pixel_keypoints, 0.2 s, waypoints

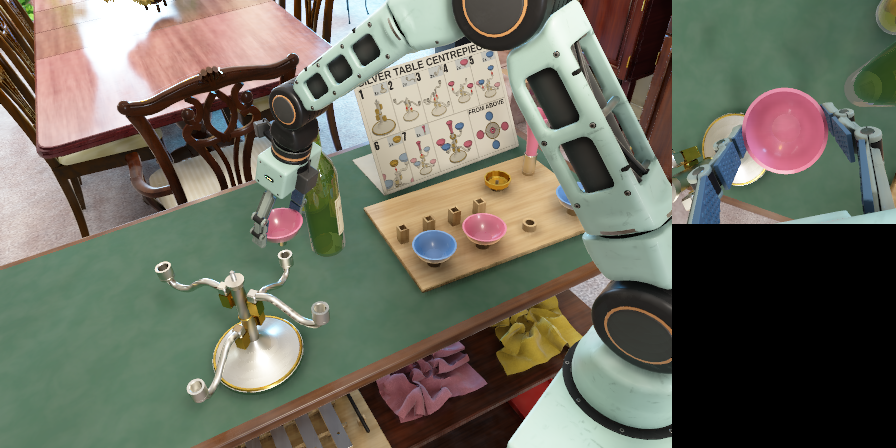R -107 -2 978, -19 63 75, 59 -54 60, 88. Base. Camera 819, -10 -76 -65

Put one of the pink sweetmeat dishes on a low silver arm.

R451438505424527507460482503
